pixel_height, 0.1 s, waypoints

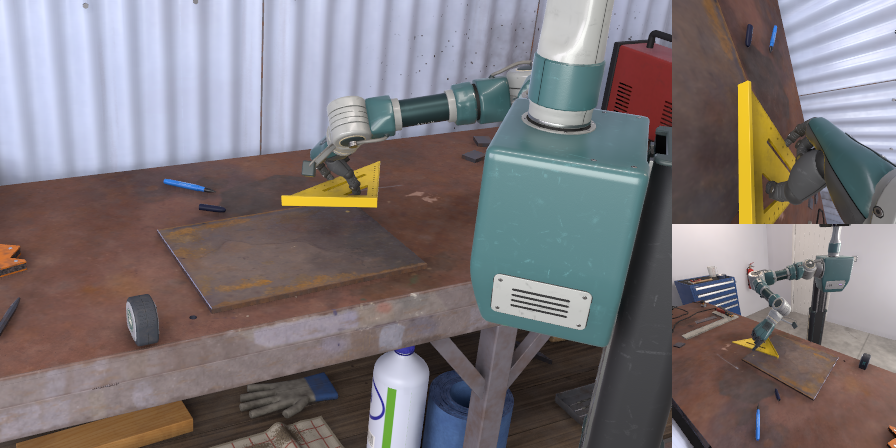R 49 654 1521, 41 84 35, -67 1 74, 39, tips 16 10 124, 14 84 125, 6 45 62, -10 43 56, -22 42 51. Camera 737, 2 44 90, 100 -6 0

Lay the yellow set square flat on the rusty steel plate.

R314202078500499500485t501522497i503477497m500500500r500500500l501499500
